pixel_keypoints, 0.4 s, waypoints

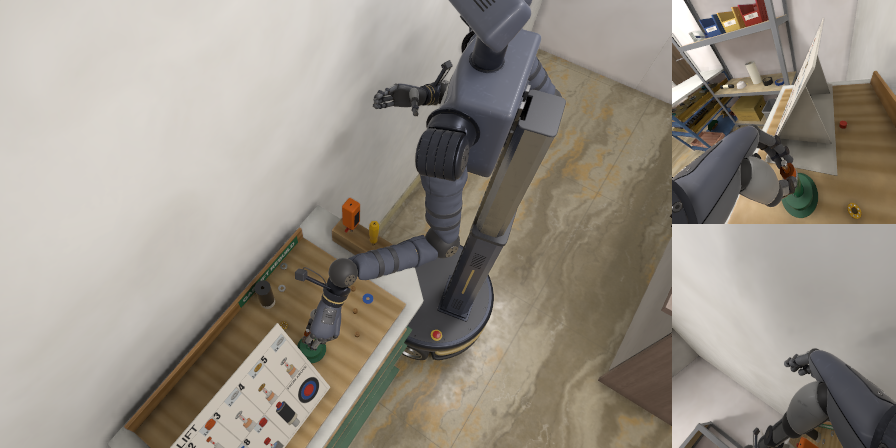R 177 -345 1499, -35 64 -69, -91 -40 9, 96, tips 15 -12 123, 21 106 124, 4 106 125, -13 107 122, -28 104 102. L -73 295 1389, -35 45 82, 8 -86 50, 16, tips 15 -30 124, 24 -61 125, 6 -62 125, -10 -41 66, -22 -39 59. Camera 1500, -2 -51 -86

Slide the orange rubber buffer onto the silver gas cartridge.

R570294500 L487642500473656497471667503t504465484i497517493m498517492r500500496l501499495
